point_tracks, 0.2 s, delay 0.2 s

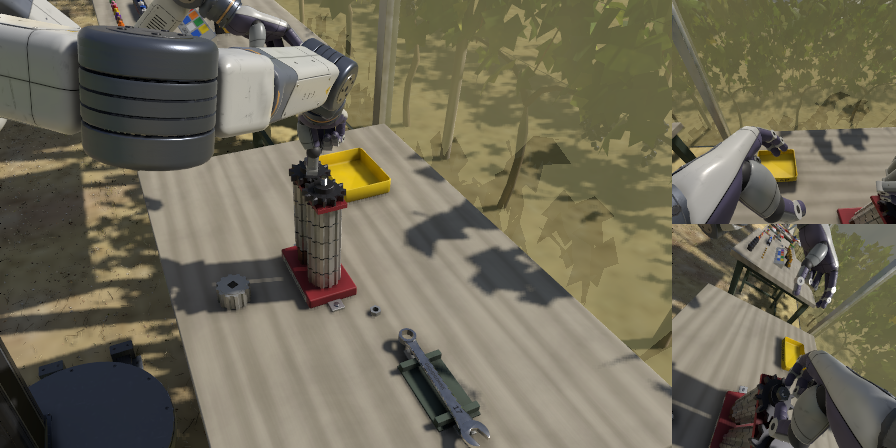R -39 -96 881, -1 80 60, -4 -60 80, 14, tips 18 27 106, 17 67 107, 7 44 74, -10 40 65, -22 39 59. L -93 -279 996, 35 93 14, -78 37 -50, 72, tips 15 -3 124, 24 -90 125, 6 -90 125, -10 -40 66, -21 -39 60. Base. Camera 677, 1 -79 -61
0: (310.0, 95.8, 0.810)
1: (311.2, 170.0, 0.868)
2: (311.0, 159.5, 0.895)
3: (0.018, 0.027, 0.106)
4: (0.017, 0.067, 0.107)
5: (0.007, 0.044, 0.074)
6: (-0.010, 0.040, 0.065)
7: (-0.022, 0.039, 0.059)
10: (261.0, 9.0, 0.979)
11: (263.5, 78.4, 0.973)
12: (304.8, 67.1, 1.019)
13: (0.015, -0.003, 0.124)
14: (0.024, -0.090, 0.125)
15: (0.006, -0.090, 0.125)
16: (-0.010, -0.040, 0.066)
17: (-0.021, -0.039, 0.060)
base: (0.000, 0.000, 0.000)

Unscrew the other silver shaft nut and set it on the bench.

0: (309.4, 96.7, 0.808)
1: (305.6, 170.0, 0.869)
2: (315.2, 160.6, 0.893)
3: (0.018, 0.027, 0.107)
7: (-0.021, 0.039, 0.059)
10: (261.2, 9.5, 0.980)
11: (263.6, 78.8, 0.974)
12: (304.9, 67.6, 1.020)
15: (0.006, -0.089, 0.125)
17: (-0.020, -0.039, 0.060)
